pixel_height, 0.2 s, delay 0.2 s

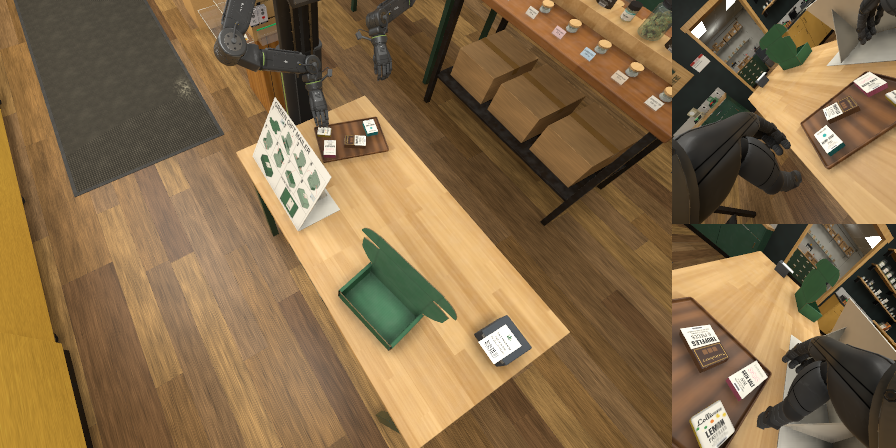R -39 1065 1010, 3 100 -4, 31 -5 -95, 71, tips 13 -2 105, 18 82 105, 3 81 105, -10 80 103, -23 81 89. L 192 1019 1206, 1 99 -11, -28 11 95, 31, tips 12 -17 104, 18 -61 105, 3 -61 105, -11 -62 102, -23 -64 92. Base. Camera 1219, 1 90 44, 100 -1 0

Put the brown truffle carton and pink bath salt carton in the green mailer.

R330132117505538503510t500491499i500507499m500509500r500510499l499506496 L377074200500500500499t501501500i500500500m500500500r500500500l500500500 B500500500
